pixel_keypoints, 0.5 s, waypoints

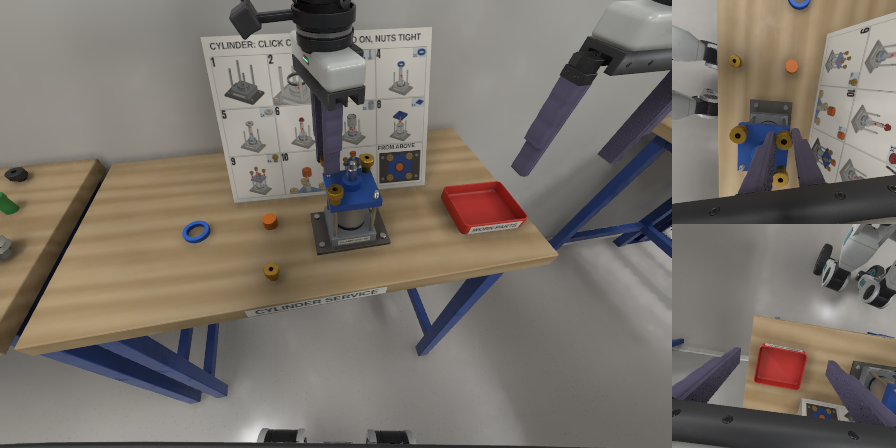R 316 -90 371, 0 64 77, -98 15 -13, 128. L -13 -104 446, 0 64 77, -40 -70 59, 24. Base. Head 0 50. Camera 424, 0 -64 -77

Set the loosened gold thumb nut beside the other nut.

R807255500 L471281443479396440474407468 B500500500
